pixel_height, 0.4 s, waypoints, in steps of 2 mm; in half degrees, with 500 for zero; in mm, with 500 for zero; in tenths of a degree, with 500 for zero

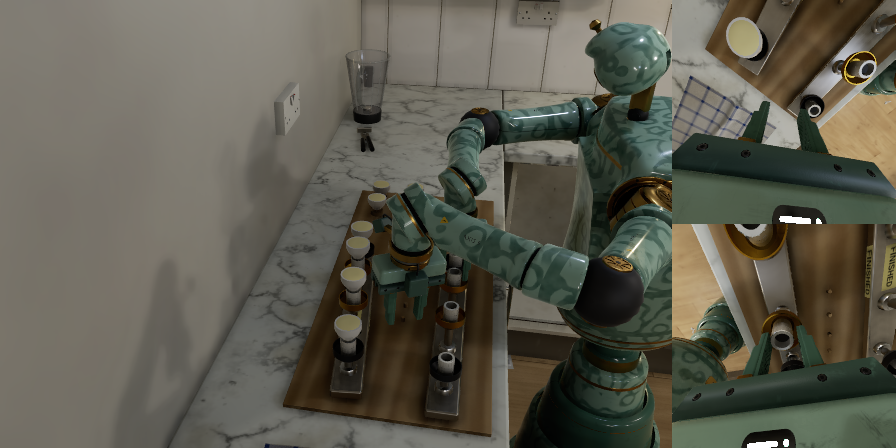R 229 781 1128, 0 100 0, -98 0 18, 35. L 105 705 899, -3 99 10, 96 0 26, 40. Base. Camera 1821, -1 51 86, 100 1 0

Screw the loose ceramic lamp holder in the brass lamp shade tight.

R453272520500575500490 L403312558 B500500500
